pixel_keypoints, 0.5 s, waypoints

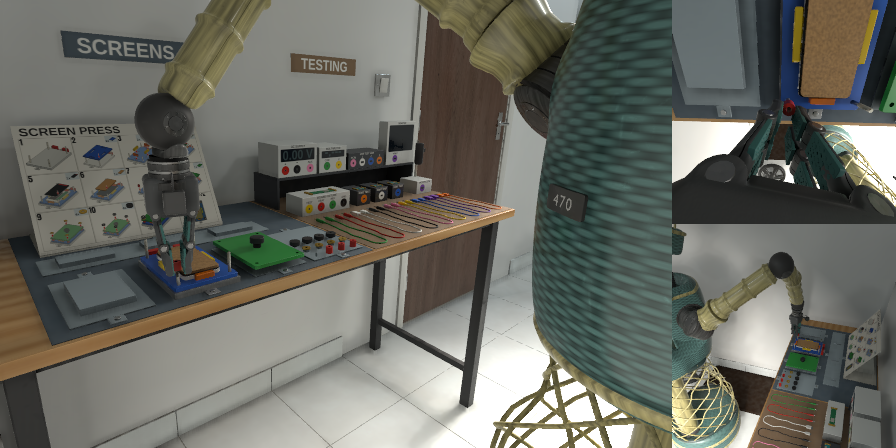R -272 62 736, -3 96 29, 90 -10 43, 15. Base. Camera 349, 3 -96 -29

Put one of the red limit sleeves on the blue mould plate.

R335460503334563507347560499 B500500500
